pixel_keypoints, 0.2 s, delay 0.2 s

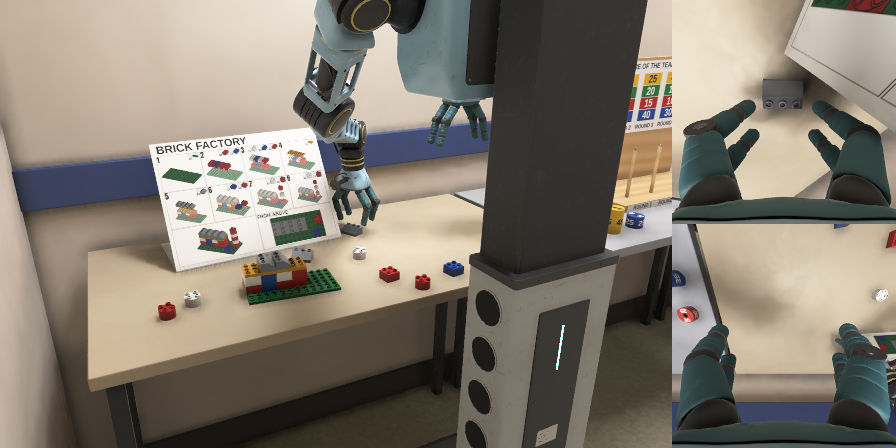R 298 -212 1283, 1 94 35, -91 16 -39, 112, tips 19 -66 131, 19 66 131, -19 66 131, -19 -66 131. L 53 -22 1396, 7 91 41, -79 -20 58, 59, tips 18 37 131, 19 -37 131, -19 -37 131, -19 37 131. Base. Camera 510, -2 -94 -35

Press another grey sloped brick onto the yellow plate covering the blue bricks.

R624294500 L516433504509493503530500506t500500500i500500500m500500500r500500500 B500500500
